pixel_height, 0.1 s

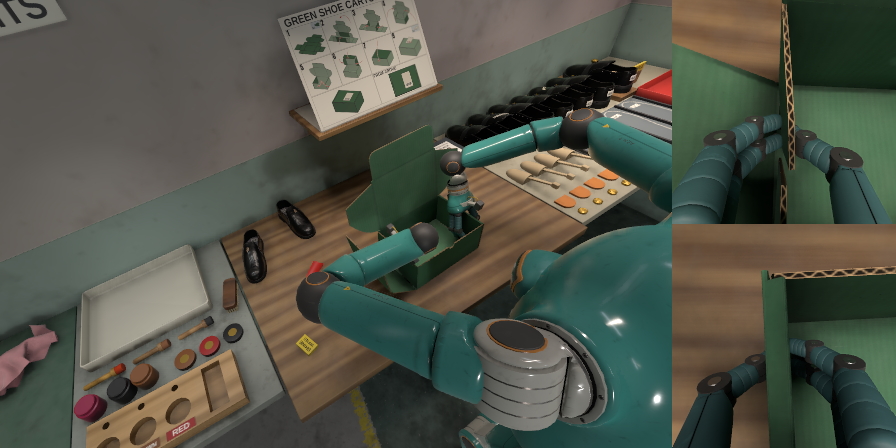R 301 794 707, 20 92 -35, -85 -2 -53, 7, tips 0 -14 146, 12 10 146, -12 10 145. L 66 792 633, -24 86 45, 85 -3 52, 0, tips 0 8 146, 12 -9 146, -12 -7 147. Base. Camera 824, -10 70 71, 99 14 0

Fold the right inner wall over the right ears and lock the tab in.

R467238013494500495496t500503499i500500499m500499500 L393256044499500499503t500503500i500497500m500497500 B500500500
